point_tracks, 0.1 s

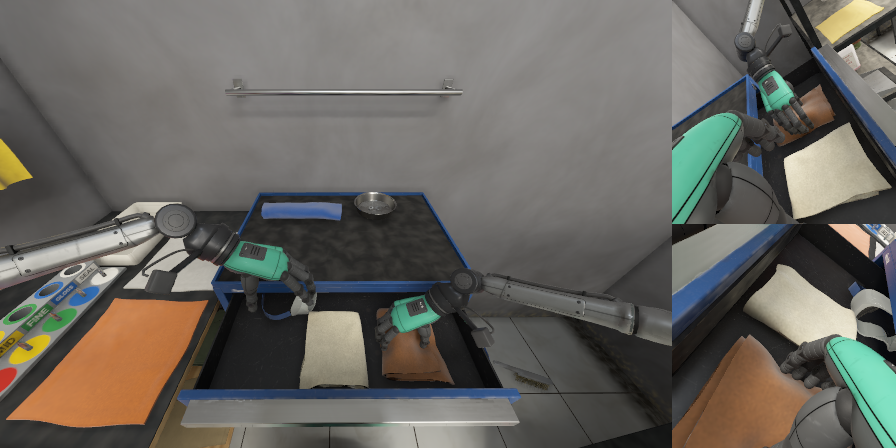R 161 287 538, 0 84 54, -100 1 -1, 80, tips 15 -2 125, 21 92 126, 4 94 126, -12 91 121, -27 91 109. L -106 149 429, 15 83 55, -99 16 3, 95, tips 15 8 124, 21 -102 125, 4 -102 126, -13 -102 121, -28 -100 105. Base. Head 0 36. Camera 580, 0 -79 -61
0: (410.9, 311.2, 0.473)
1: (422.8, 342.5, 0.538)
2: (381.1, 343.0, 0.537)
3: (0.015, -0.002, 0.125)
4: (0.021, 0.092, 0.126)
5: (0.004, 0.094, 0.126)
6: (-0.012, 0.091, 0.121)
7: (-0.027, 0.091, 0.109)
10: (259.0, 253.8, 0.363)
11: (250.2, 305.3, 0.430)
12: (309.4, 296.4, 0.427)
13: (0.015, 0.008, 0.124)
14: (0.021, -0.102, 0.125)
15: (0.004, -0.102, 0.126)
16: (-0.013, -0.102, 0.121)
17: (-0.028, -0.100, 0.105)
base: (0.000, 0.000, 0.000)
head: (-0.001, 0.629)

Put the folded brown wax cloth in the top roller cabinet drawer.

0: (412.1, 312.1, 0.474)
1: (423.3, 343.4, 0.539)
2: (382.0, 343.8, 0.538)
3: (0.015, -0.001, 0.125)
4: (0.021, 0.094, 0.126)
5: (0.004, 0.095, 0.126)
6: (-0.012, 0.090, 0.121)
10: (259.1, 253.6, 0.364)
11: (250.3, 305.1, 0.431)
12: (309.4, 296.2, 0.428)
14: (0.021, -0.101, 0.125)
15: (0.004, -0.103, 0.125)
17: (-0.028, -0.101, 0.104)
head: (-0.003, 0.629)
